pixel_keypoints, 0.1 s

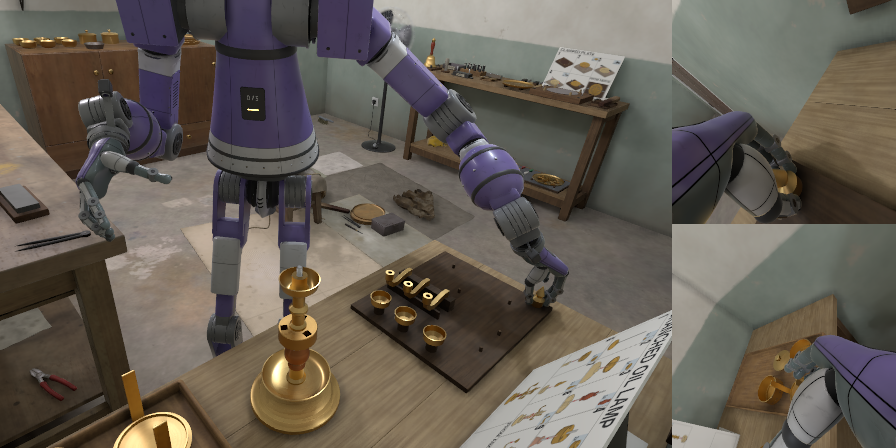R -312 -36 683, 82 53 -23, -56 65 -51, 96, tips 15 -12 123, 21 106 124, 4 106 125, -13 107 122. L 449 165 970, -7 87 48, -98 2 -17, 20, tips 15 -26 124, 24 -61 126, 6 -61 125, -10 -40 59. Base. Camera 1365, 7 -87 -49

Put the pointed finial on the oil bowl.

R247407500t500500500 L719531490696601492708600489t501490498i498506498m500503499r500499498 B500500500
